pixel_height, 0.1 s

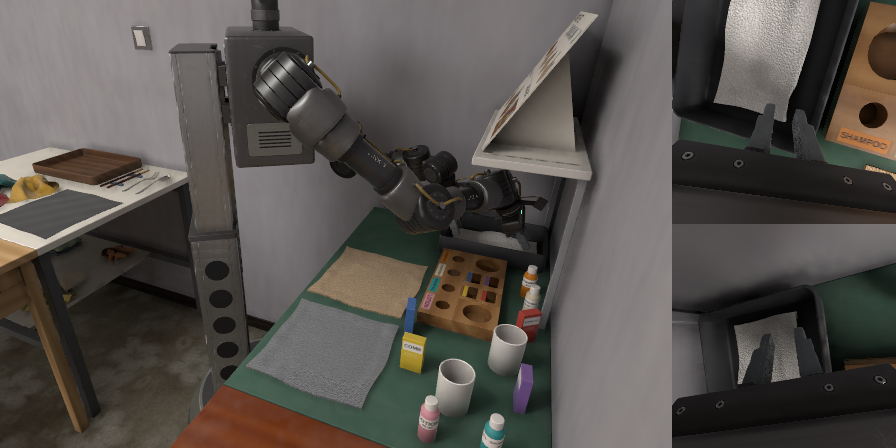R 539 594 1073, 54 83 8, -31 29 -90, 25. L 364 594 1149, 37 92 8, -35 22 -91, 22. Base. Camera 668, 1 45 89, 100 -1 0

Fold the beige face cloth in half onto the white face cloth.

R523233092505499490500 L454220093505500491504 B500500500
